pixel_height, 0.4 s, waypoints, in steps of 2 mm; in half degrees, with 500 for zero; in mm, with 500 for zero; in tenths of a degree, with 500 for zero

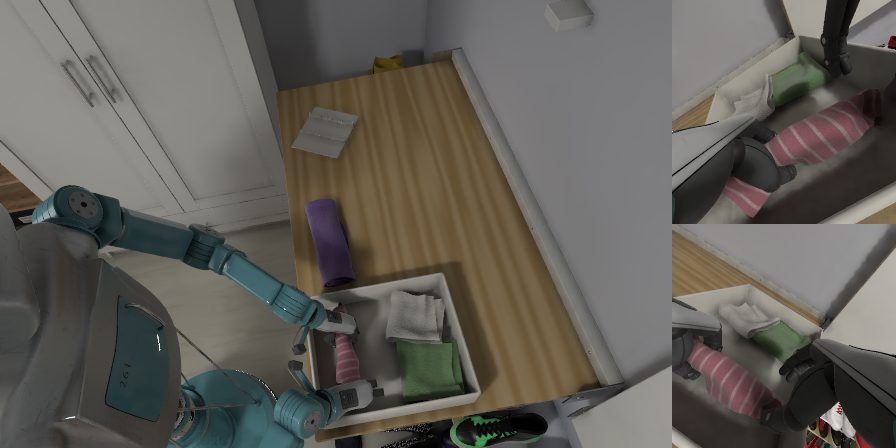R -71 1046 232, -7 97 24, 99 4 16, 54, tips 15 12 124, 21 82 125, 4 82 125. L -105 1109 358, -8 98 -20, -96 -12 -23, 3, tips 15 -41 122, 21 -59 125, 4 -59 124. Base. Camera 1915, -9 84 54, 99 11 0

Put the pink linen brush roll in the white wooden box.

R353390434500500500501t500500500i500500500m500499500 L340344403500500500521t500516502i500494501m500494502 B500500500
